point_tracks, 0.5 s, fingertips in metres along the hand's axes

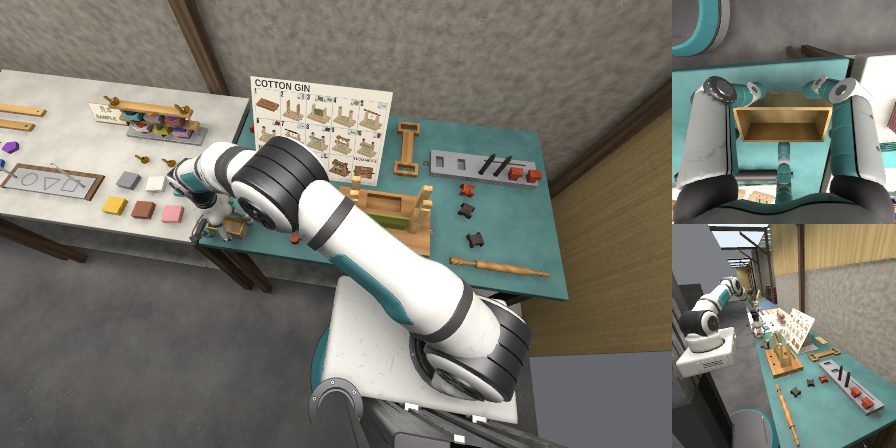R -341 1 907, 0 43 90, -39 -83 40, 96, tips 0 -47 147, 45 -14 147, 43 60 146, -28 38 146, -69 -22 146. Base. Camera 1658, 0 -43 -90
0: (209.5, 204.3, 0.799)
1: (229.0, 239.4, 0.884)
2: (220.0, 208.2, 0.930)
3 thumb: (0.000, -0.047, 0.147)
4 index: (0.045, -0.014, 0.147)
5 middle: (0.043, 0.060, 0.146)
6 ring: (-0.028, 0.038, 0.146)
7 little: (-0.069, -0.022, 0.146)
base: (0.000, 0.000, 0.000)

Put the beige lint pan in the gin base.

0: (209.6, 204.4, 0.799)
1: (228.3, 236.8, 0.888)
2: (220.7, 210.7, 0.926)
3 thumb: (0.000, -0.036, 0.147)
4 index: (0.035, -0.011, 0.147)
5 middle: (0.037, 0.050, 0.146)
6 ring: (-0.022, 0.030, 0.146)
7 little: (-0.059, -0.019, 0.146)
